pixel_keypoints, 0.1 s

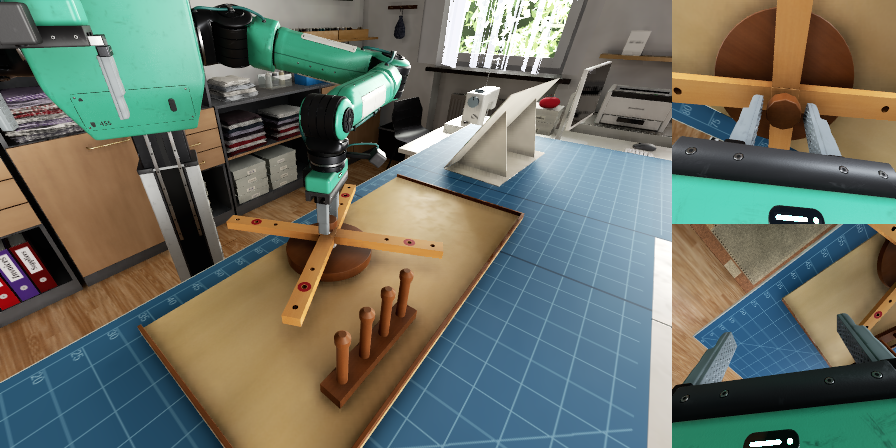R -338 -138 390, 1 84 55, 91 -23 34, 110. L -15 -6 637, 0 83 56, -31 53 -79, 45. Base. Camera 440, 0 -84 -55

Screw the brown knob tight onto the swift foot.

R177159500 L491413500493508498490482502 B500500500
